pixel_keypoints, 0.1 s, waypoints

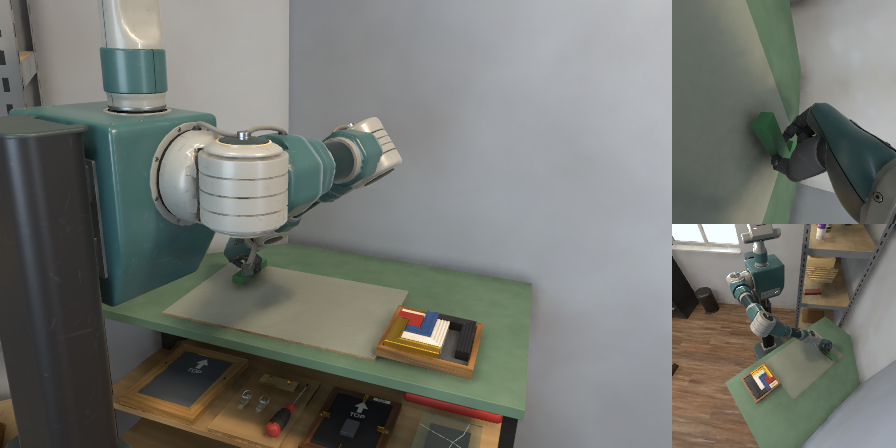R -209 106 1328, 19 55 82, -94 -13 31, 9, tips 16 30 124, 15 65 125, 6 44 63, -10 42 57, -22 41 51. Base. Camera 1428, 3 -94 -33

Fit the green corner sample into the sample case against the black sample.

R399515496419555498411554495t502515496i503485496m500501499r499500499l500500500 B500500500
